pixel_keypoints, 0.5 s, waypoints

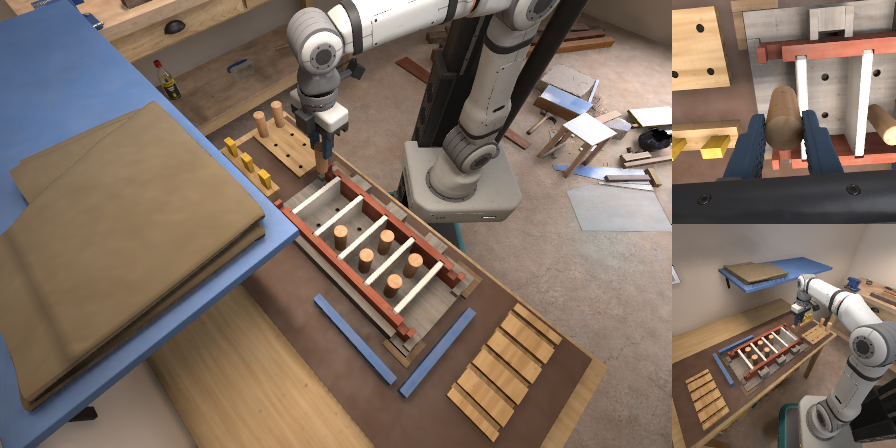R -31 -161 653, 0 49 87, 69 63 -35, 28. Base. Camera 683, -1 -49 -87

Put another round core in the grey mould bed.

R522386467516443464523452478 B500500500
